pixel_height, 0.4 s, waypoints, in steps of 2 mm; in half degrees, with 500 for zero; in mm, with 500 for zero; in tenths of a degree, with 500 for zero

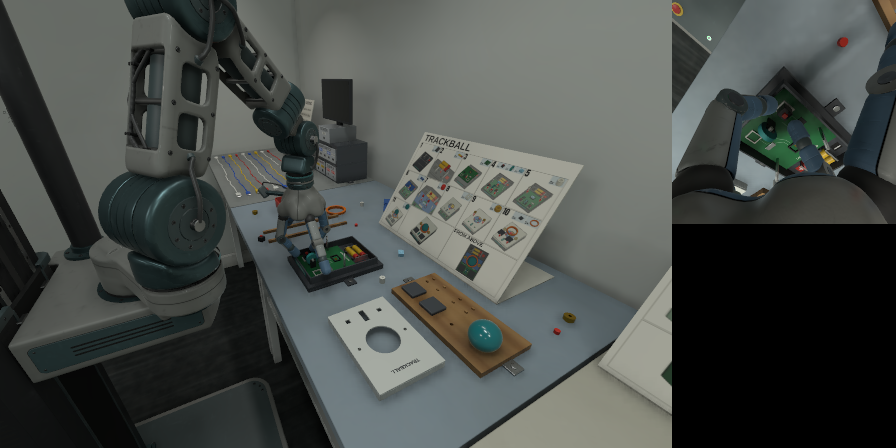R -83 376 630, 0 100 1, 90 0 44, 24, tips 0 -24 158, 124 0 138, 0 19 157, -123 0 139. Base. Camera 1224, -1 45 90, 100 2 0

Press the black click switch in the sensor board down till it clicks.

R304245426500500500496t500505499i500500500m500500500r500500499 B500500500
